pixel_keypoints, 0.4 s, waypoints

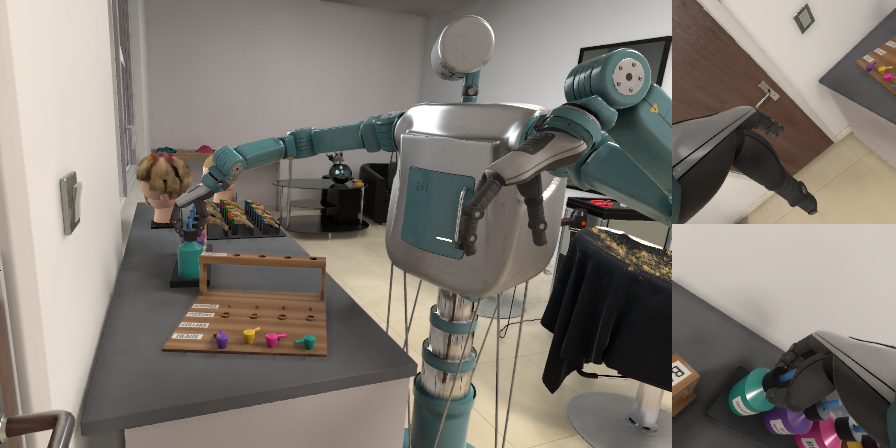R -402 22 1208, -5 97 23, -99 -2 -14, 27, tips 16 25 124, 23 67 125, 6 66 125. L 211 19 551, -6 97 24, 93 -3 36, 96, tips 15 12 123, 21 -106 124, 4 -106 125. Base. Camera 476, 6 -97 -24

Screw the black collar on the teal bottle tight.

R353448501359513493350511508t501524492i498486496m500488495 L681377500 B500500500
